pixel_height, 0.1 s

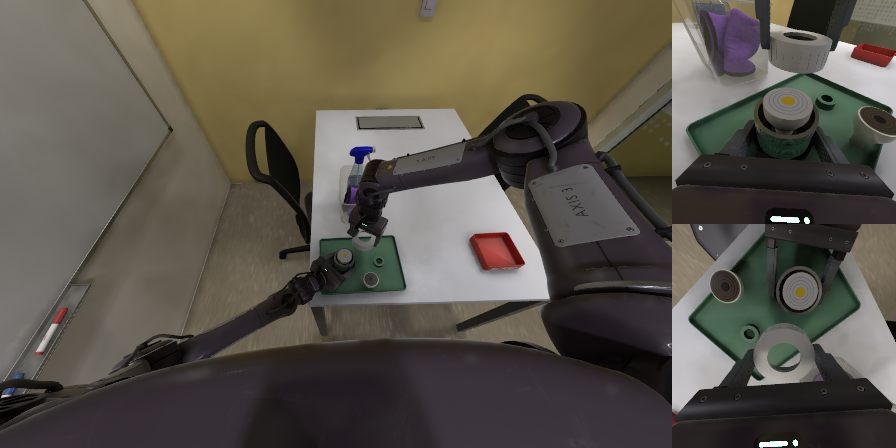R 98 662 395, 0 100 1, -85 -1 53, 80. L 31 754 344, 64 42 64, 70 0 -71, 79. Base. Head -5 56. Camera 783, 0 83 56, 100 0 0

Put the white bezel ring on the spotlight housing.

R358238134499492500485 L343261029500500500486 B500500500 E499500
